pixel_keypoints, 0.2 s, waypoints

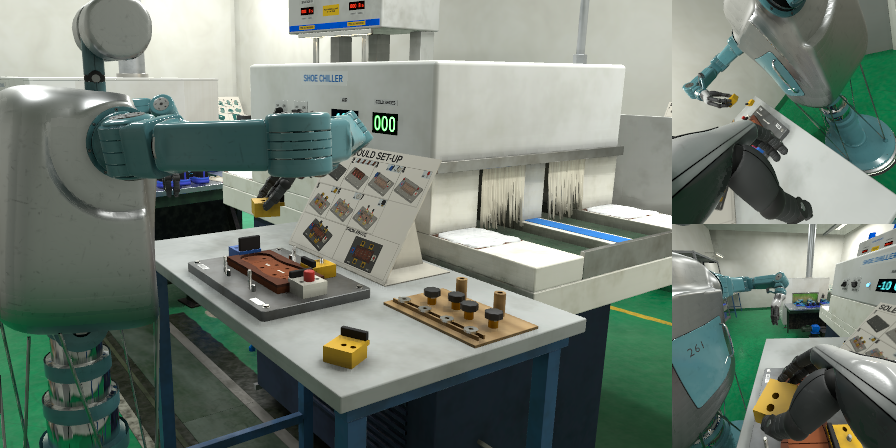R -138 -46 1262, -65 76 2, -23 -22 95, 47, tips 14 15 124, 21 77 125, 4 78 125. L -434 -91 1656, 0 97 23, -40 -21 89, 68, tips 15 -5 125, 21 -88 125, 4 -88 125. Base. Camera 442, 1 -97 -23

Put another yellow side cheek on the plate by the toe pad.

R455429519423502512414495498t501513498i500491499m500495499 L331377500331442498336451502t500501500i500500500m500500500 B500500500
